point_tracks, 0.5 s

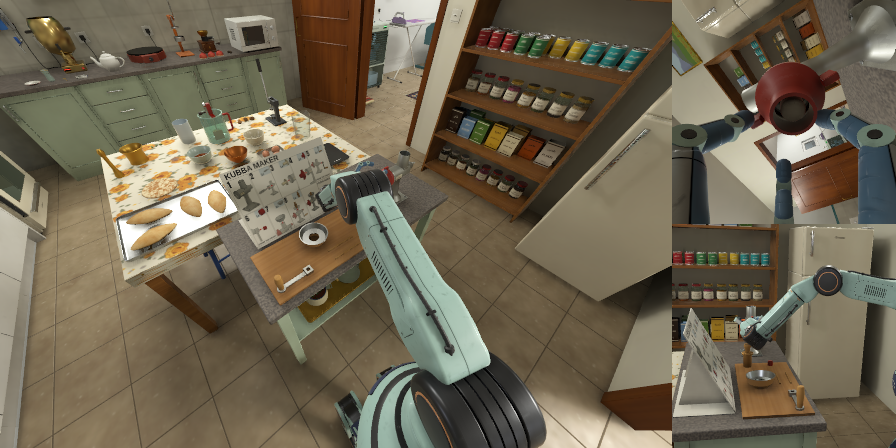R 165 -206 934, 77 -47 43, -55 -13 83, 68, tips 0 -42 146, 38 21 147, -35 20 147. Base. Camera 731, 0 -67 -75
0: (354.1, 183.8, 0.882)
1: (383.6, 171.5, 0.898)
2: (368.6, 172.6, 0.971)
3: (0.000, -0.042, 0.146)
4: (0.038, 0.021, 0.147)
5: (-0.035, 0.020, 0.147)
base: (0.000, 0.000, 0.000)

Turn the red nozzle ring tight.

0: (354.4, 172.6, 0.874)
1: (389.8, 160.9, 0.867)
2: (365.2, 162.5, 0.983)
3: (0.000, -0.069, 0.147)
4: (0.060, 0.035, 0.146)
5: (-0.059, 0.035, 0.146)
